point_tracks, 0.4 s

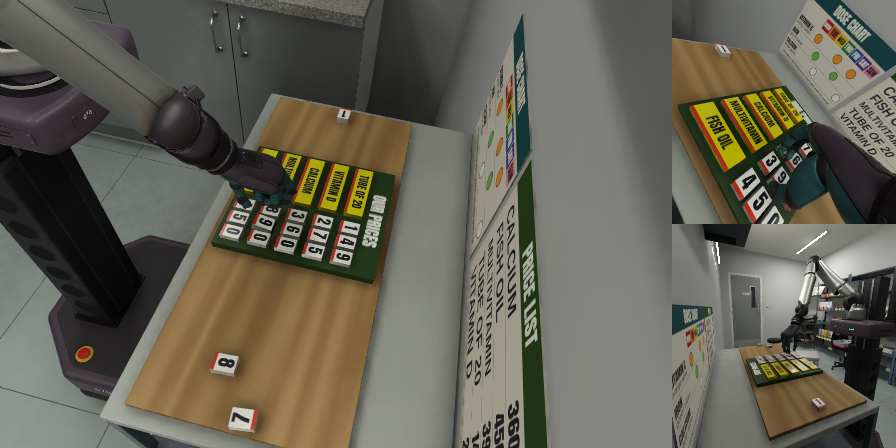R -130 -42 790, -8 60 80, 97 -13 19, 39, tips 15 19 124, 24 74 125, 6 74 125, -10 40 66, -21 39 60. Base. Camera 682, 7 -61 -79
0: (257.3, 149.8, 0.694)
1: (244.5, 201.2, 0.784)
2: (278.2, 197.1, 0.795)
3: (0.015, 0.019, 0.124)
4: (0.024, 0.074, 0.125)
5: (0.006, 0.074, 0.125)
6: (-0.010, 0.040, 0.066)
7: (-0.021, 0.039, 0.060)
base: (0.000, 0.000, 0.000)

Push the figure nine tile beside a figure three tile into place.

0: (257.6, 159.3, 0.685)
1: (246.0, 205.2, 0.782)
2: (278.6, 212.1, 0.778)
3: (0.015, 0.020, 0.125)
4: (0.024, 0.073, 0.125)
7: (-0.021, 0.039, 0.059)
